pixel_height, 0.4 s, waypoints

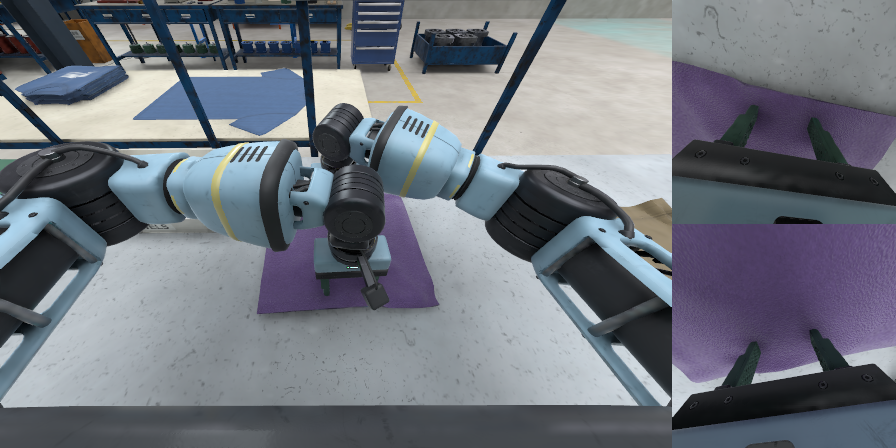R 3 395 396, -1 98 17, -100 0 -7, 70. L 23 397 180, 0 100 -5, -100 0 -6, 70. Base. Head 0 50. Camera 416, 0 77 64, 100 0 0

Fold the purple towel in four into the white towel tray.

R336204017500500500500 L347287014500500500500 B500500500
